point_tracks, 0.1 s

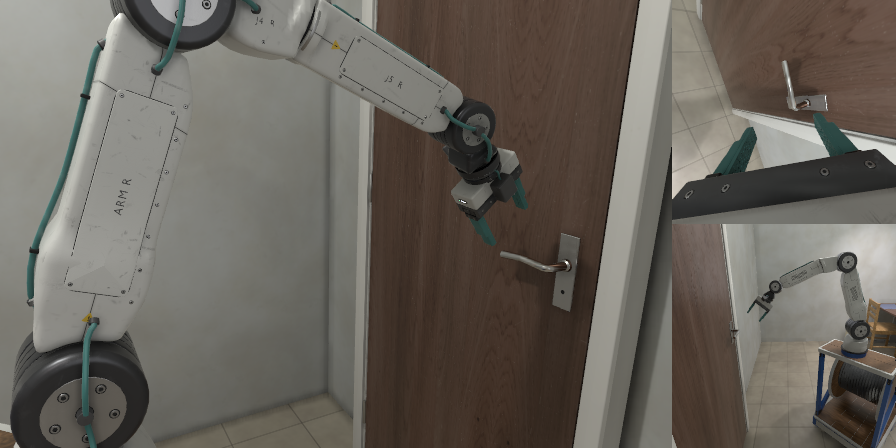R 295 -7 884, 50 65 58, 69 -70 20, 80. Camera 1337, 1 -97 -25
0: (481.2, 170.7, 0.815)
1: (485.8, 239.4, 0.874)
2: (521.2, 199.6, 0.894)

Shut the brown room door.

done
